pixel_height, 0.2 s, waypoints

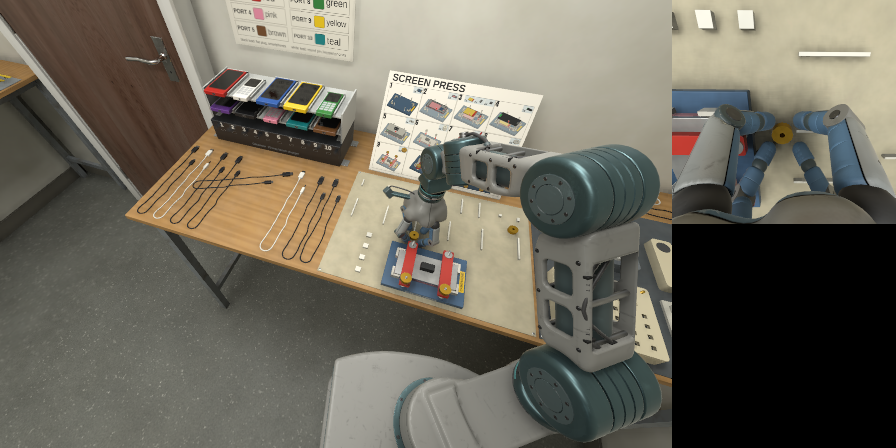R 220 672 470, 0 100 0, 89 0 45, 39, tips 0 -28 157, 29 0 157, 0 29 157, -29 0 157. Base. Camera 690, 0 80 60, 100 0 0

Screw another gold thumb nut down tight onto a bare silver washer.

R414232019500500500494t500504500i495500500m500495500r504500500 B500500500
